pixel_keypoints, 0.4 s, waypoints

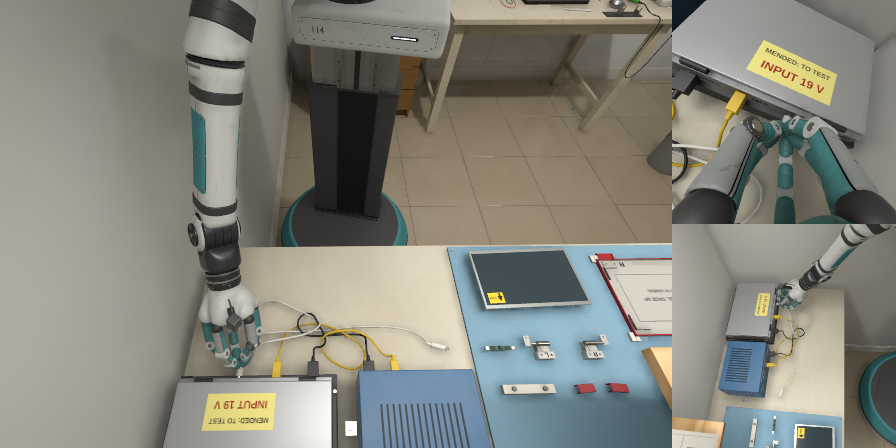R -185 255 628, 11 97 20, -85 -1 52, 7, tips 0 -10 146, 10 -3 146, 7 9 146, -6 12 147, -12 -5 147. Base. Camera 1525, 0 -57 -82

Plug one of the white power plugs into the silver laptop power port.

R393609509407702493398697496t500495499i503499499m501502499r497499498l499501498 B500500500
